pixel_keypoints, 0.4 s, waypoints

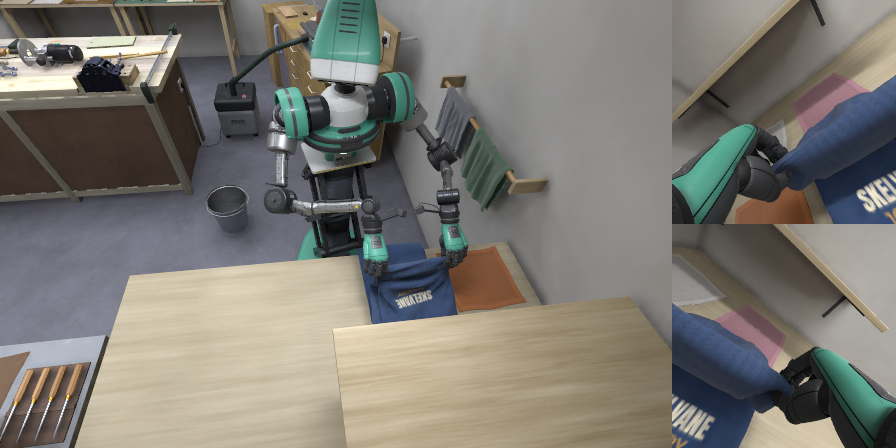R 141 156 1097, -1 76 66, 15 65 -75, 3, tips 22 42 122, 23 62 126, 4 58 125, -12 52 122, -27 54 109. L 372 127 1125, 0 76 65, -17 -64 75, 5, tips 13 -40 123, 21 -60 125, 4 -61 125, -13 -57 122, -28 -57 109. Base. Camera 1126, 2 -64 -77

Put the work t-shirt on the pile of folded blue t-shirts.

R543530508540565505541568512t497523489i497480492m501492496r500500500l500500500 L613515508605550505606555512t505476489i499515494m501508497r501502499l500500500 B500500500
